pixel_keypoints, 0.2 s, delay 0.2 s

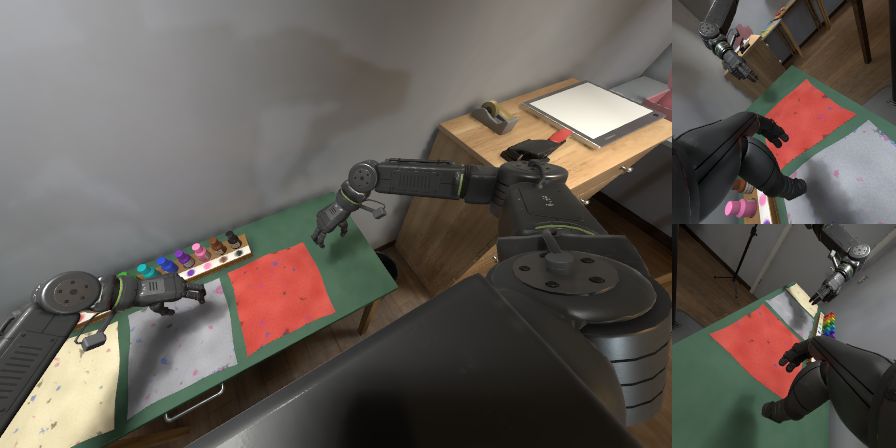R -10 39 662, 0 58 82, -89 38 -27, 51, tips 12 8 105, 20 71 105, 5 71 106, -8 34 55, -18 33 50. L -344 185 558, 0 57 82, -88 39 -27, 53, tips 13 -7 104, 20 -72 105, 5 -72 105, -8 -34 55, -18 -33 50. Base. Head -28 55. Camera 1501, 0 -57 -82

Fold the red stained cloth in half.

R492480498507511500480529497t500500500i500500500m500500500r500500500l500500500 L316592500330632499366608502t500501500i500500500m500500500r500500500l500500500 B498490496 E500500
